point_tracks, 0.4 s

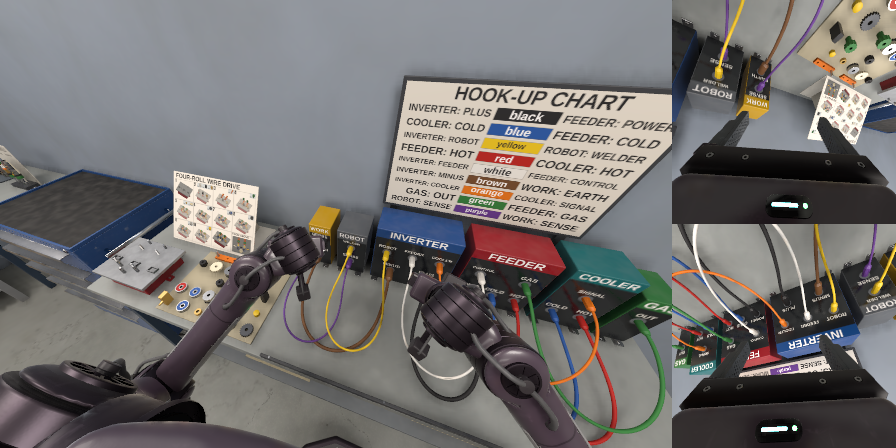R 225 145 488, 33 12 93, -83 -43 35, 100. L -102 61 582, -16 8 98, -98 8 -17, 100. Base. Camera 1608, 0 -75 -66
0: (445.3, 300.9, 0.376)
1: (467.0, 305.3, 0.466)
2: (412.1, 275.4, 0.509)
10: (295.2, 247.8, 0.464)
11: (272.2, 248.7, 0.572)
12: (318.8, 244.2, 0.592)
base: (0.000, 0.000, 0.000)

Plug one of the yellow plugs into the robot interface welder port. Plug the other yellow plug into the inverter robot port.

0: (445.3, 301.3, 0.374)
1: (467.1, 305.7, 0.465)
2: (412.0, 275.6, 0.507)
10: (295.1, 248.2, 0.463)
11: (272.2, 249.1, 0.571)
12: (318.8, 244.6, 0.591)
